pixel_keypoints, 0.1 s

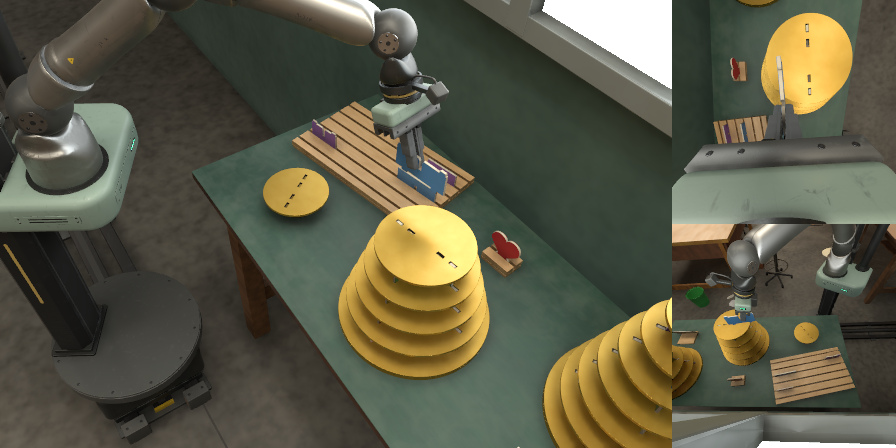R 137 -111 1069, 23 80 55, -75 51 -43, 4. Base. Camera 1054, 0 -65 -76

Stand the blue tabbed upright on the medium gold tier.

R572338466587430467580437468 B500500500
